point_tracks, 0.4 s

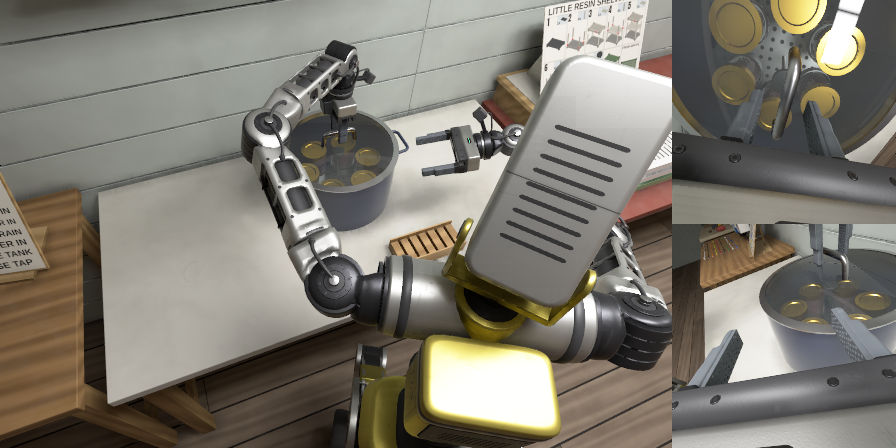R 215 -167 968, -97 15 18, -2 -81 58, 96. L 7 -240 1034, -2 59 81, 34 76 -55, 44. Base. Camera 931, 2 -58 -81
0: (473.5, 145.9, 0.947)
1: (426.3, 172.3, 0.935)
2: (419.4, 138.4, 1.002)
10: (338.7, 91.6, 0.937)
11: (342.0, 139.0, 1.016)
12: (333.5, 123.2, 1.051)
base: (0.000, 0.000, 0.000)

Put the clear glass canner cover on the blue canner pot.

0: (473.6, 145.9, 0.947)
1: (426.3, 172.2, 0.935)
2: (419.4, 138.4, 1.002)
10: (338.5, 83.8, 0.914)
11: (341.9, 132.9, 0.993)
12: (333.2, 117.1, 1.028)
